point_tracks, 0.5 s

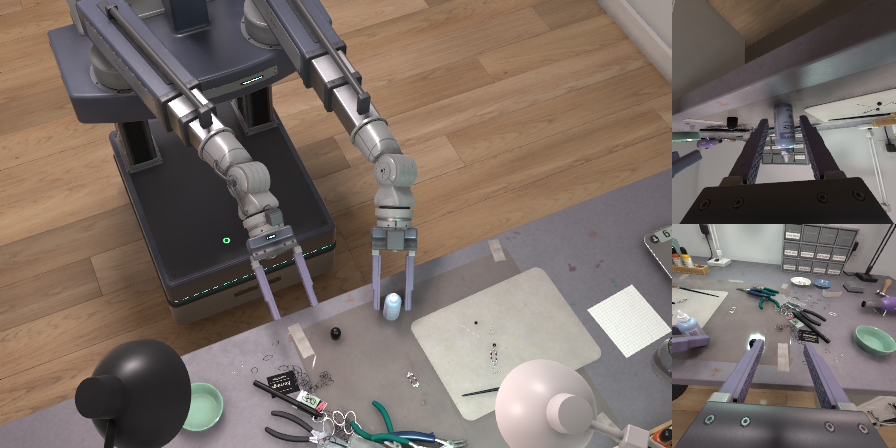R -73 145 1406, 35 93 -9, -92 32 -24, 59. L 102 143 1454, -2 100 3, 100 2 1, 45. Camera 1327, 3 -54 -84
0: (270.1, 241.7, 1.416)
1: (314.2, 298.3, 1.415)
2: (272.3, 313.7, 1.396)
10: (392.9, 236.1, 1.450)
11: (409.1, 302.7, 1.455)
12: (373.2, 301.9, 1.454)

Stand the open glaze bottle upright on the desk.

0: (270.2, 241.9, 1.417)
1: (314.2, 298.4, 1.415)
2: (272.3, 313.8, 1.397)
10: (393.4, 206.6, 1.467)
11: (417.2, 273.0, 1.453)
12: (367.5, 271.8, 1.452)
